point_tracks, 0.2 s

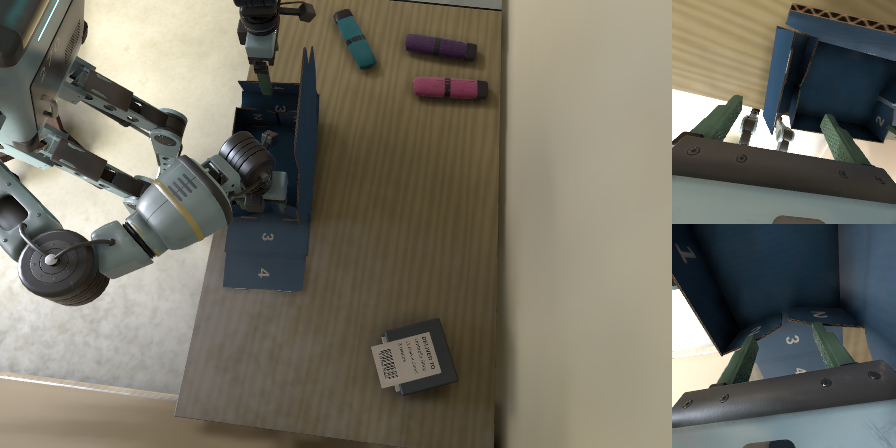R -149 -40 968, -2 31 95, 100 7 0, 70. L -135 -322 964, 0 35 94, -7 94 -35, 100. Base. Camera 986, 0 -31 -95
0: (254.1, 180.3, 0.854)
1: (240.8, 201.8, 0.968)
2: (284.2, 205.0, 0.968)
10: (260.6, 22.2, 0.852)
11: (265.7, 90.5, 0.943)
12: (272.5, 42.5, 0.985)
base: (0.000, 0.000, 0.000)

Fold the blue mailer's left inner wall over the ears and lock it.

0: (254.9, 184.3, 0.868)
1: (240.7, 205.7, 0.981)
2: (284.1, 209.0, 0.982)
10: (267.1, 8.2, 0.882)
11: (270.2, 74.6, 0.964)
12: (275.9, 44.9, 1.009)
